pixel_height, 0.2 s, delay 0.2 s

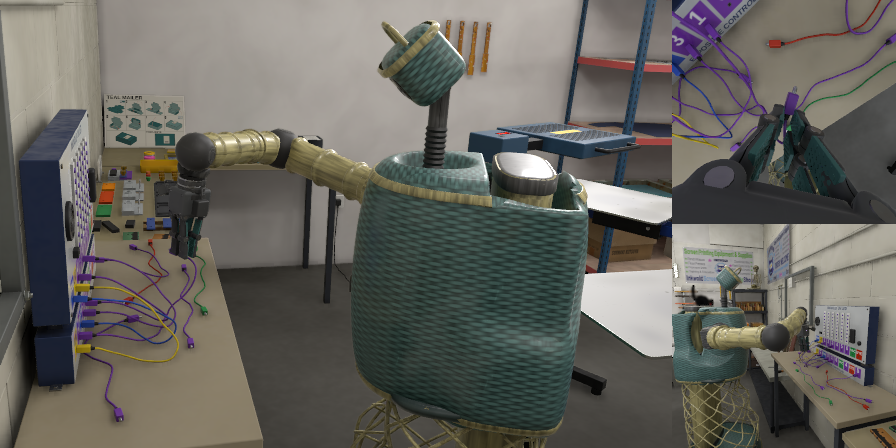R -326 534 1469, -13 99 -1, 62 8 78, 12. Base. Camera 694, 2 30 95, 100 -5 0

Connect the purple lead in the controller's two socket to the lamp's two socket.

R156241192492441507488 B500500500
